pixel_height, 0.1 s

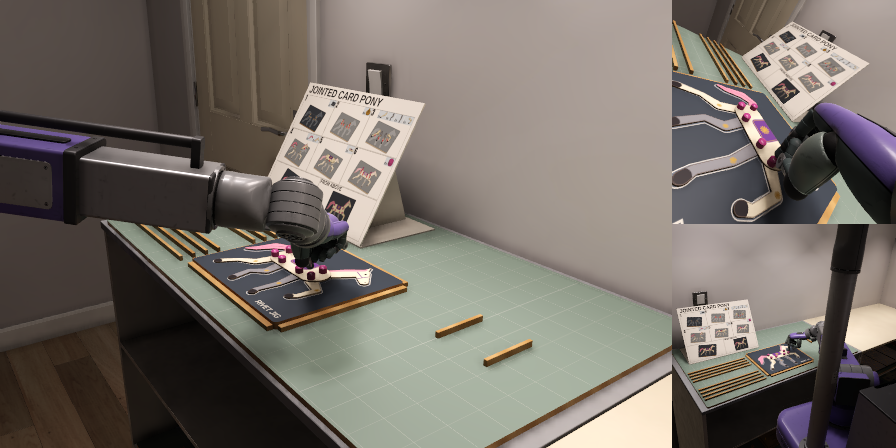R -41 399 949, -1 94 34, 27 -32 91, 0, tips 21 45 80, 18 49 119, 6 36 88, -9 31 78, -20 32 71. Base. Camera 452, 0 33 94, 100 0 0

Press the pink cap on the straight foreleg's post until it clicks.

R300258055t499500500i500501500m500500500r500500500l501500500
